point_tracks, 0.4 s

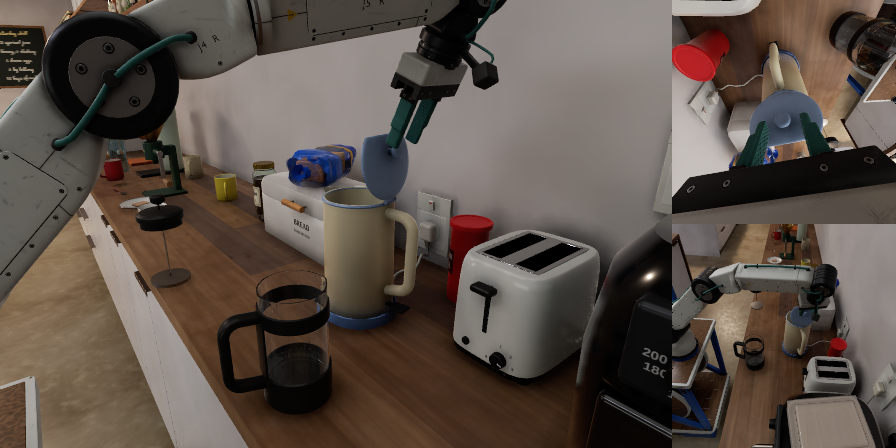R 106 -135 648, -29 77 57, -67 27 -70, 44. Camera 436, -2 -94 -34
0: (436.3, 58.4, 0.580)
1: (414.6, 133.2, 0.671)
2: (391.7, 138.2, 0.626)

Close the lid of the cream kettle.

0: (434.5, 62.9, 0.586)
1: (411.7, 135.6, 0.678)
2: (388.9, 140.6, 0.633)
